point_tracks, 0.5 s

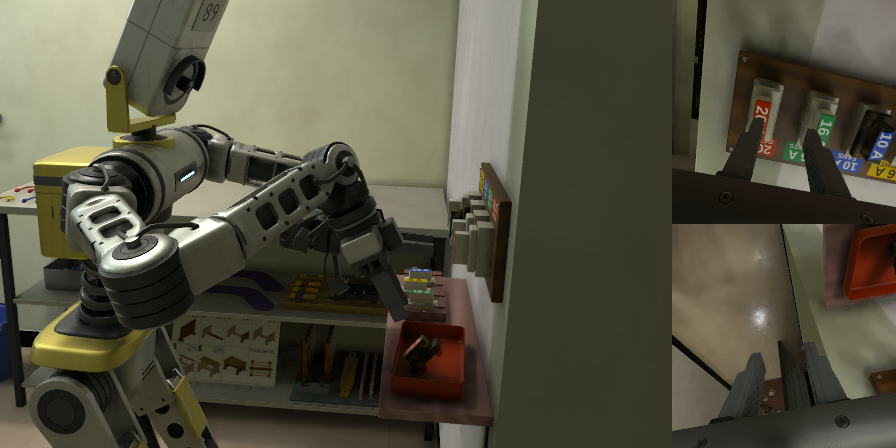R 85 110 964, 45 87 19, 10 -27 96, 39. L 145 34 1136, 99 12 -8, 11 -26 96, 39. Camera 576, 2 -96 -27
0: (358.5, 226.9, 0.940)
1: (396.8, 312.0, 0.936)
2: (397.6, 295.9, 0.992)
10: (350.9, 235.1, 1.146)
11: (424.7, 238.8, 1.165)
12: (425.1, 249.5, 1.108)

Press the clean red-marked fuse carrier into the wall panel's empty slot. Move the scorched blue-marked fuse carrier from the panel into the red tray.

0: (361.2, 207.5, 1.003)
1: (404.0, 283.9, 0.996)
2: (404.4, 270.2, 1.052)
10: (362.4, 214.5, 1.248)
11: (422.7, 239.6, 1.280)
12: (423.8, 248.9, 1.223)
